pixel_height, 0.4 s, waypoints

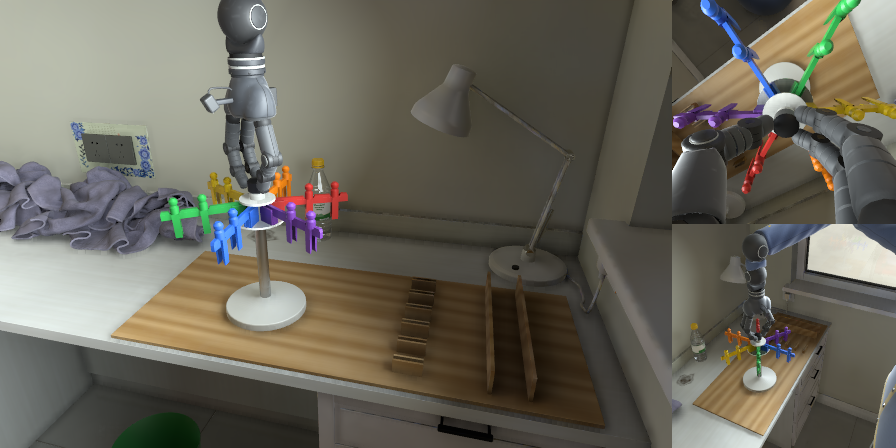R -145 273 804, 0 100 0, -62 0 78, 21, tips 0 -23 176, 15 21 177, -15 21 177. Base. Camera 558, -1 41 91, 100 1 0

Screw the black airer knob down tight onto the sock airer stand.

R254178284500586500486t500510497i500492498m500493498 B500500500
